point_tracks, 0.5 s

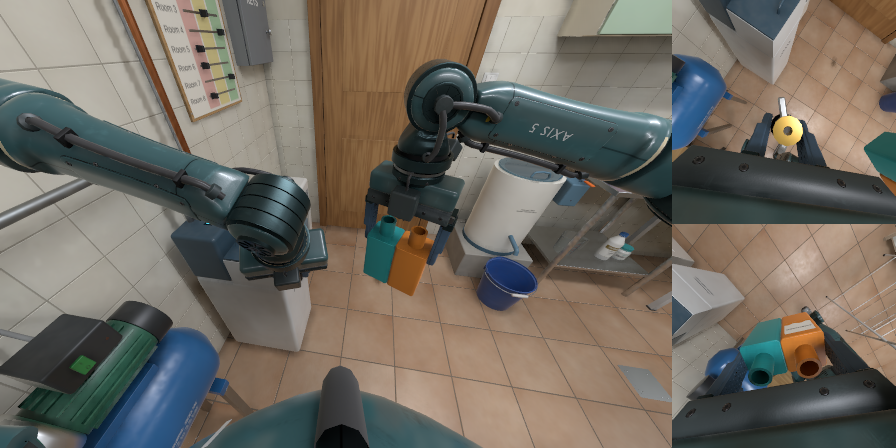R 103 30 364, 0 78 63, 83 35 -43, 95. L -77 85 396, -8 45 89, 98 -12 15, 33. Base. Head 1 39. Camera 576, 0 -78 -63
0: (415.7, 173.7, 0.288)
1: (366.9, 228.5, 0.388)
2: (435.0, 256.0, 0.339)
10: (282.5, 247.4, 0.289)
11: (306.3, 268.9, 0.400)
12: (276.1, 273.5, 0.392)
base: (0.000, 0.000, 0.000)
head: (0.017, 0.680)

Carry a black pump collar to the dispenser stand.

0: (415.7, 173.5, 0.287)
1: (367.9, 228.9, 0.386)
2: (433.7, 255.5, 0.339)
10: (281.9, 247.7, 0.288)
11: (303.5, 269.4, 0.398)
12: (278.6, 273.3, 0.392)
base: (0.062, -0.005, -0.103)
